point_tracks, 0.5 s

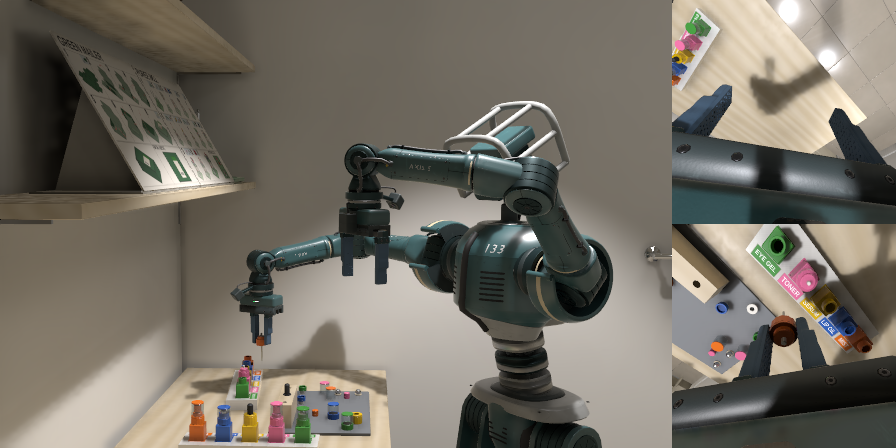R -199 308 2091, 0 100 8, -87 -4 48, 27. L 51 92 1445, 0 100 7, 48 7 -88, 110. Base. Camera 1485, 0 -100 -7
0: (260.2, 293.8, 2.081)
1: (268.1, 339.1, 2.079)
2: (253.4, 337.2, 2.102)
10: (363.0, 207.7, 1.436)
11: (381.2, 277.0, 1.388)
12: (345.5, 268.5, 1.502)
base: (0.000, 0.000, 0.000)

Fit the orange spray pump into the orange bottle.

0: (254.5, 289.8, 2.145)
1: (258.6, 332.7, 2.157)
2: (251.3, 333.0, 2.154)
10: (363.0, 207.7, 1.436)
11: (381.3, 277.0, 1.388)
12: (345.5, 268.4, 1.502)
